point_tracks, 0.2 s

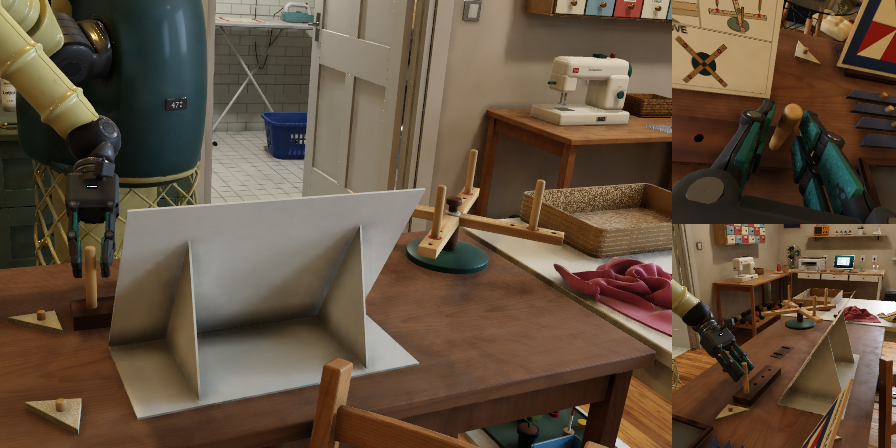R -378 56 1161, 14 86 -49, -97 1 -25, 29. Camera 567, 8 -94 -33
0: (92.1, 193.9, 1.220)
1: (106.7, 259.0, 1.167)
2: (73.6, 259.6, 1.155)

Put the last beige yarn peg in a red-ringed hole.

0: (91.5, 200.1, 1.210)
1: (106.2, 266.0, 1.158)
2: (72.8, 266.7, 1.145)
